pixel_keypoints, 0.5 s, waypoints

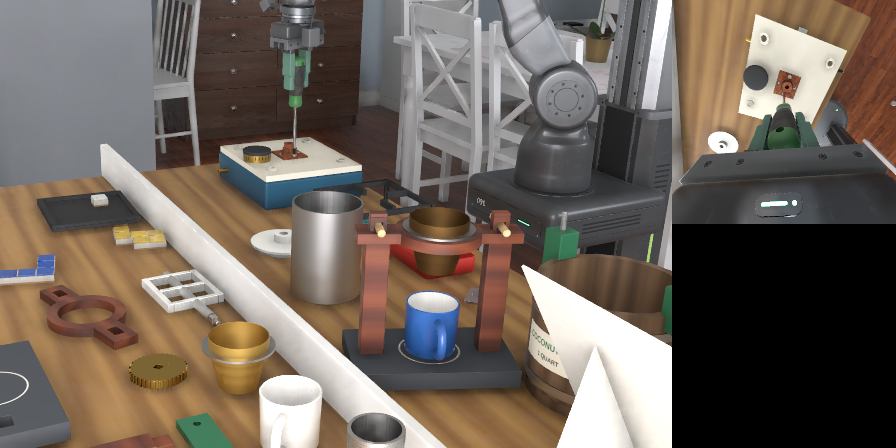R -80 -285 1908, -4 94 35, 62 -25 75, 33. Base. Camera 1403, 4 -94 -34

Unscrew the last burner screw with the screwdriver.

R461193499452285501468282496 B500500500
